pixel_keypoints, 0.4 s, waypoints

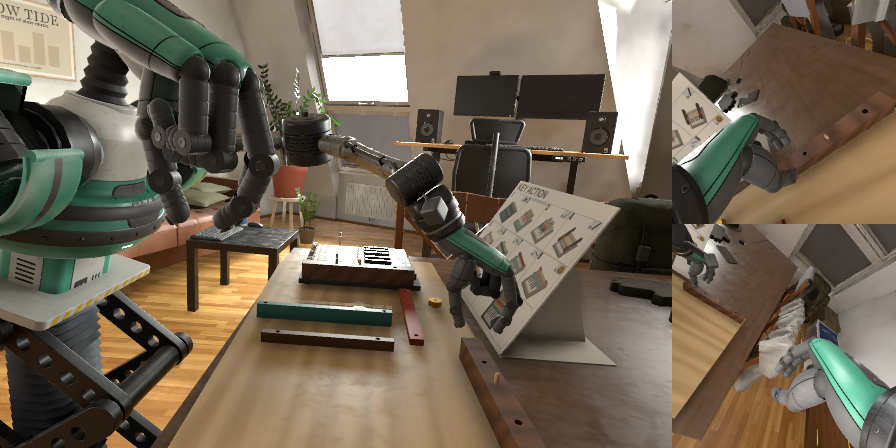R -88 -13 293, -4 98 20, 99 7 -14, 21, tips 15 29 125, 24 65 126, 7 65 126, -10 40 66, -21 39 60. L 205 138 633, -4 98 20, -99 -5 10, 37, tips 15 -21 125, 23 -72 126, 7 -73 125, -10 -40 66, -21 -39 60. Base. Camera 352, 5 -98 -20

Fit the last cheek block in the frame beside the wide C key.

R364181503336466504400472502t500500500i500500500r500500499l499500500 L655555487630676484667678489t500500500r500500500l500500500 B500500500
